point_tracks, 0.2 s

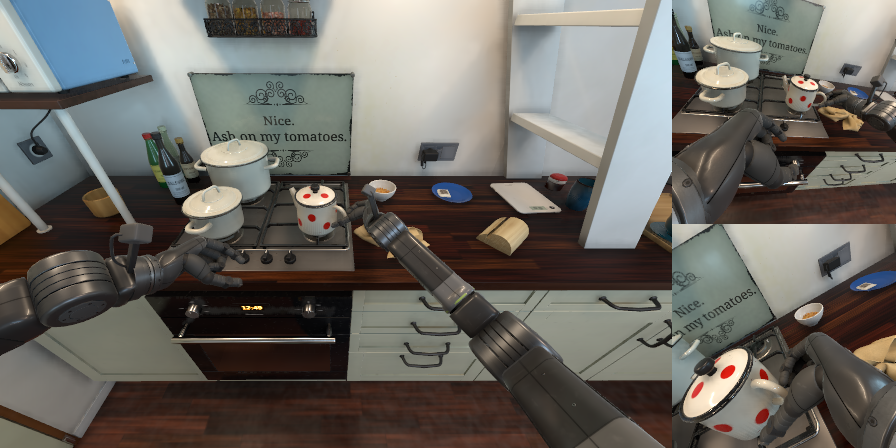R 34 -37 779, -73 5 69, 57 -51 64, 48, tips 12 -28 116, 20 33 101, 6 38 105, -12 91 122, -27 92 108. L -193 89 493, 73 43 54, 20 61 -77, 25, tips 16 -19 124, 15 -75 125, 7 -43 74, -10 -41 66, -21 -39 60. Base. Head 0 38. Camera 560, 0 -79 -62
0: (378.9, 207.2, 0.697)
1: (339.7, 216.3, 0.757)
2: (351.8, 205.8, 0.801)
3: (0.012, -0.028, 0.116)
4: (0.020, 0.033, 0.101)
5: (0.006, 0.038, 0.105)
6: (-0.012, 0.091, 0.122)
7: (-0.027, 0.092, 0.108)
10: (169.3, 245.1, 0.429)
11: (234.5, 278.0, 0.476)
12: (236.7, 260.5, 0.511)
13: (0.016, -0.019, 0.124)
14: (0.015, -0.075, 0.125)
15: (0.007, -0.043, 0.074)
16: (-0.010, -0.041, 0.066)
17: (-0.021, -0.039, 0.060)
base: (0.000, 0.000, 0.000)
head: (0.001, 0.663)

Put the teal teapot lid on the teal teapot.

0: (391.8, 205.6, 0.671)
1: (350.3, 215.0, 0.732)
2: (362.3, 204.4, 0.776)
4: (0.020, 0.032, 0.100)
6: (-0.012, 0.090, 0.122)
7: (-0.028, 0.094, 0.107)
10: (169.5, 245.0, 0.429)
11: (234.7, 278.1, 0.475)
12: (236.9, 260.4, 0.510)
